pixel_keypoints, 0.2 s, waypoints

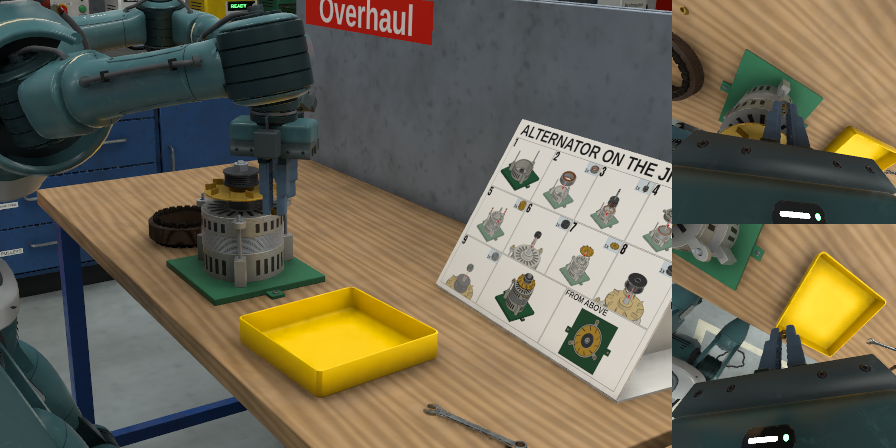R -85 -26 1235, -1 95 31, 98 7 -18, 9. L -85 -59 1493, -1 95 32, 77 21 -61, 9. Base. Camera 547, 1 -95 -31

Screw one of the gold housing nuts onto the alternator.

R437344500432471499445472501 L448346501450453500447448500 B500500500
